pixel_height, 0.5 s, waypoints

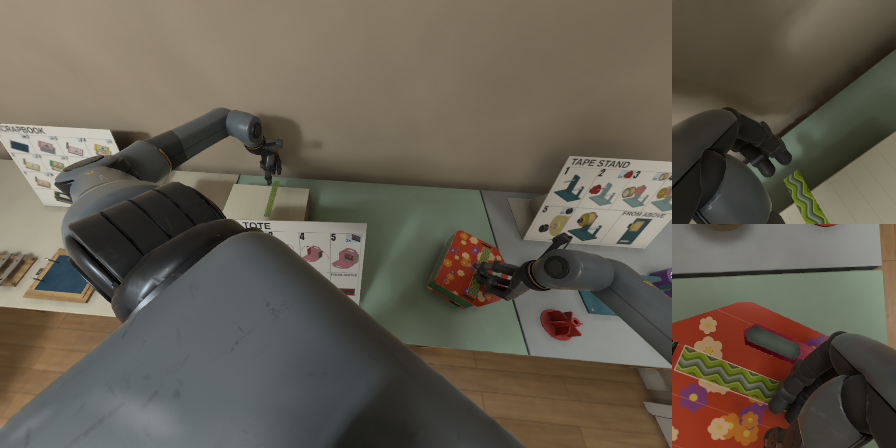R 410 616 201, -50 67 55, 45 74 -50, 12, tips 17 33 123, 25 61 125, 6 62 125, -13 40 67. L -230 620 559, -3 92 -38, -7 -38 -92, 66, tips 16 -5 123, 27 -88 125, 6 -88 124, -13 -40 66. Base. Head 40 60. Camera 741, 0 87 50, 100 0 0

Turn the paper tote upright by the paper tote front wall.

R519283140501500501509t500495501i500505500m500504500r500500500 L272174122500500500501t500500500i500500500m500500500r500500500 B500500500 E500500
